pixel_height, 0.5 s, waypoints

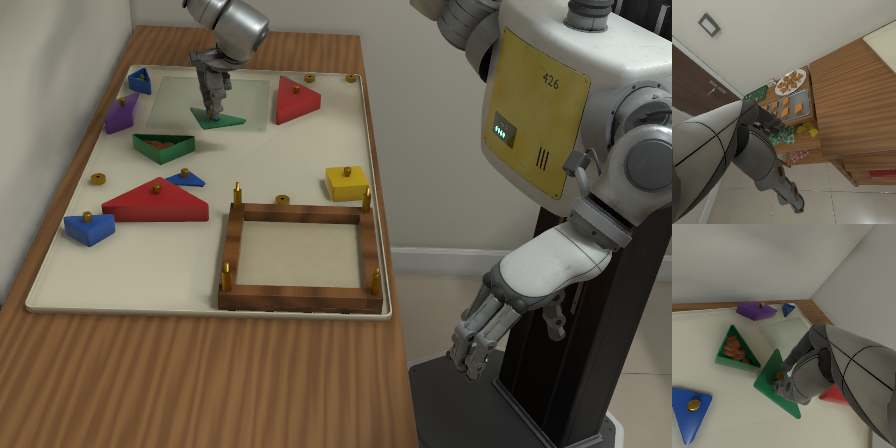R -194 704 1377, -1 100 2, -48 -2 88, 1, tips 16 38 134, 17 62 136, 7 49 68, -11 47 60. L 220 576 630, 0 100 0, 90 0 43, 104, tips 9 10 133, 25 -112 135, 6 -113 135, -11 -113 131. Base. Camera 810, 3 57 82, 100 -6 0

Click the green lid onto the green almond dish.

R167113096502459501499t501514495i503485494m500500500r500500500 L507339234 B500500500
